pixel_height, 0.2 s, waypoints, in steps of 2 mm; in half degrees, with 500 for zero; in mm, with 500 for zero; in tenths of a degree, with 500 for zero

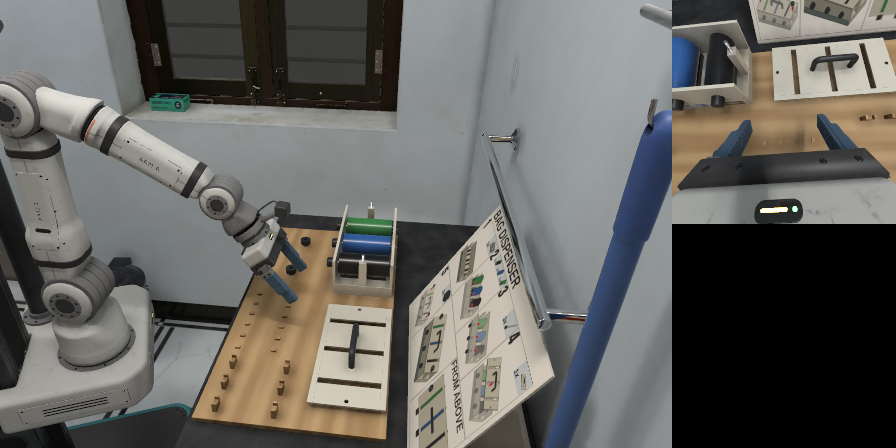R -82 627 828, 58 81 -7, -12 0 -99, 94. Base. Camera 1551, 0 51 86, 100 0 0

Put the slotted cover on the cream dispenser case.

R294294465499501499511 B500500500
